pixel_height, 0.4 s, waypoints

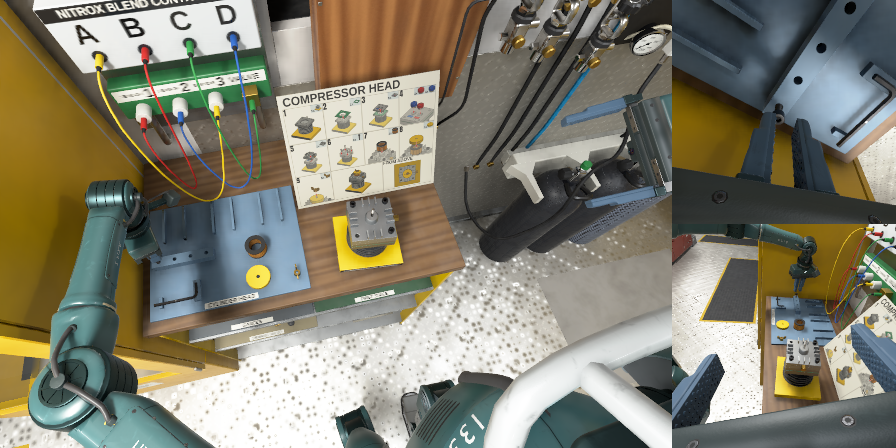R 349 412 291, -95 29 -13, -22 -31 92, 110. L -393 721 269, -12 99 -9, 52 -1 -85, 16. Base. Camera 807, 0 91 42, 100 0 0

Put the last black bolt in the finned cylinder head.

R584159395 L147253083500503501500 B500500500
